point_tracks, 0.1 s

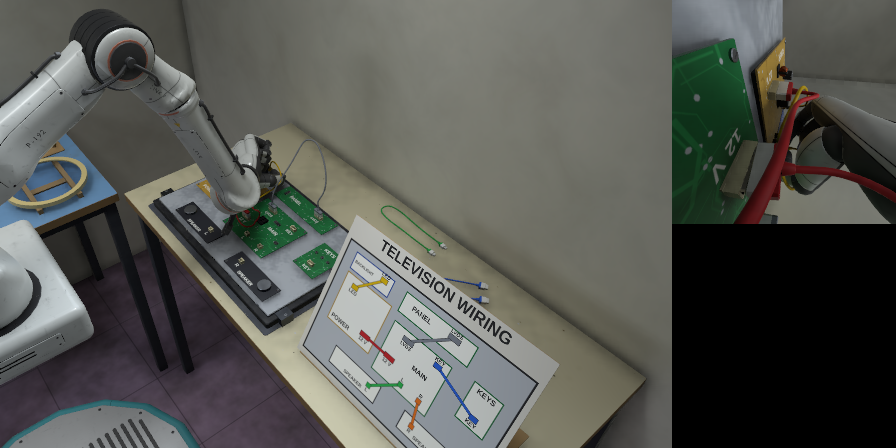R -156 -135 1522, 59 -1 81, -64 -62 46, 0, tips 20 53 152, 26 82 157, 9 64 89, -15 61 79, -31 59 72. Base. Camera 967, 0 -74 -67
0: (240.4, 166.9, 1.425)
1: (276.3, 172.5, 1.517)
2: (271.6, 168.0, 1.527)
3: (0.020, 0.053, 0.152)
4: (0.026, 0.082, 0.157)
5: (0.009, 0.064, 0.089)
6: (-0.015, 0.061, 0.079)
7: (-0.031, 0.059, 0.072)
base: (0.000, 0.000, 0.000)

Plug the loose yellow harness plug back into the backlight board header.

0: (240.7, 168.6, 1.428)
1: (276.5, 174.2, 1.520)
2: (271.8, 169.6, 1.529)
3: (0.028, 0.074, 0.142)
4: (0.031, 0.059, 0.143)
5: (0.009, 0.063, 0.091)
6: (-0.015, 0.061, 0.080)
7: (-0.031, 0.059, 0.073)
